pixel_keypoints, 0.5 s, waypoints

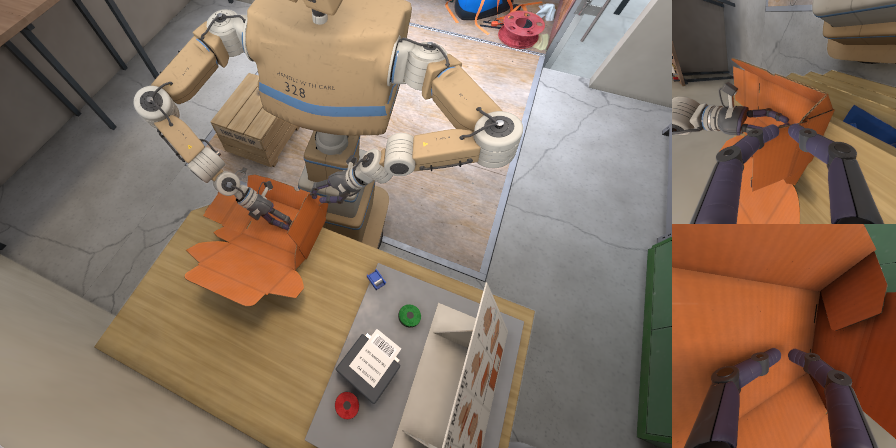R -150 9 1062, 67 53 52, 64 -7 -76, 8, tips 0 -12 145, 0 13 146. L -48 -77 979, -63 26 73, 76 38 53, 10, tips 0 13 146, 0 -13 147. Base. Camera 1833, -4 -44 -90

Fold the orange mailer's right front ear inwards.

R422472501447503510456502493t500477506i500501500 L489441500473466509463455511i500500499 B500500500
